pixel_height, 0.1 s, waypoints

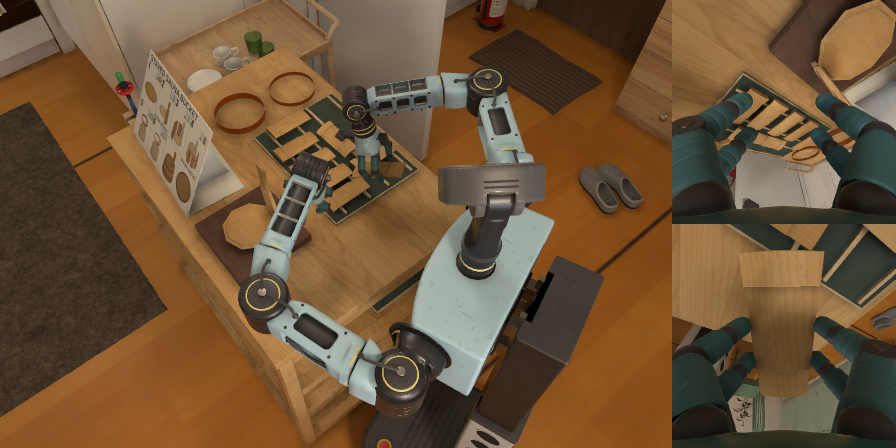R 62 1158 977, 27 96 -11, 38 0 93, 52, tips 19 -35 131, 19 33 131, -19 31 131, -19 -34 131. L -125 1107 837, -13 93 35, -97 -19 13, 54, tips 19 35 131, 19 -35 131, -19 -35 131, -19 35 131. Base. Camera 1328, -4 82 57, 100 5 0

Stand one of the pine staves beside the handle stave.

R372175183495530490485t500504500i500492499m500493499r500506499 L320202236496539511501t500500500i500499500m500500500r500501500 B500500500
